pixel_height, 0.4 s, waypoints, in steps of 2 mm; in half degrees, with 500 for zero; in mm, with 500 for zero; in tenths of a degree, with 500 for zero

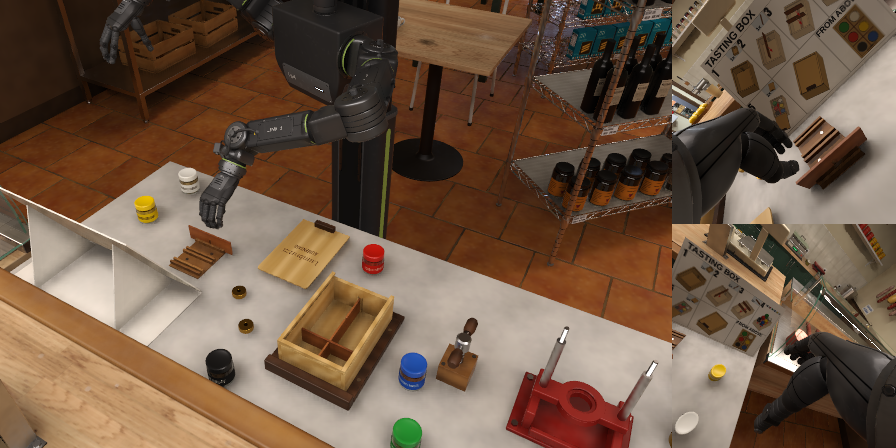R -477 525 1252, 0 100 0, -72 0 -69, 81, tips 13 -10 103, 18 89 104, 3 90 105, -11 90 102, -24 88 86. L -280 828 1011, -6 99 -9, 56 11 82, 18, tips 13 -24 104, 18 -55 106, 3 -55 106, -10 -55 102, -23 -56 91. Base. Camera 1712, 0 64 77, 100 -1 0

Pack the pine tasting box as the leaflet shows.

R130052594 L215237409500501501501t500500500i500500500m500500500r500500500l500500500 B500500500
